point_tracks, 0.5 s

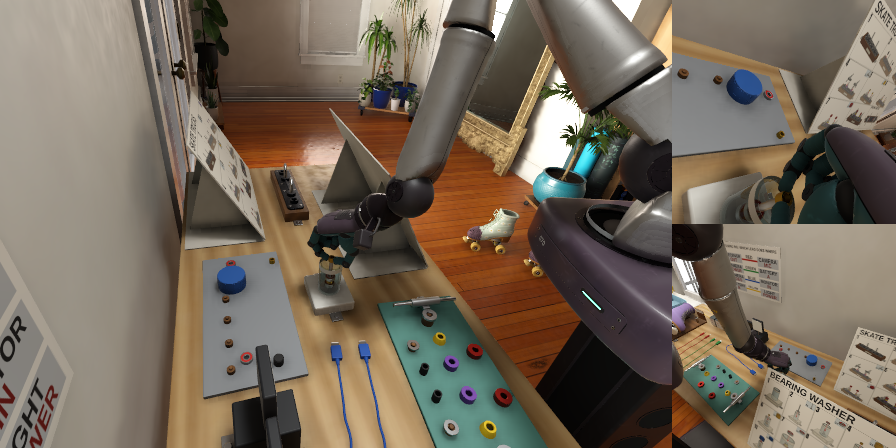R -13 74 726, -11 76 64, -87 -38 30, 4, tips 17 31 106, 20 54 108, 6 45 65, -10 42 57, -22 41 52. Base. Camera 562, 8 -83 -56
0: (335.3, 213.4, 0.649)
1: (333.8, 262.0, 0.722)
2: (323.5, 257.1, 0.730)
3: (0.017, 0.031, 0.106)
4: (0.020, 0.054, 0.108)
5: (0.006, 0.045, 0.065)
6: (-0.010, 0.042, 0.057)
7: (-0.022, 0.041, 0.052)
base: (0.000, 0.000, 0.000)

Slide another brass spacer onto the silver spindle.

0: (335.3, 213.7, 0.650)
1: (334.2, 262.4, 0.723)
2: (323.2, 257.2, 0.730)
3: (0.017, 0.028, 0.106)
4: (0.019, 0.056, 0.109)
6: (-0.010, 0.041, 0.058)
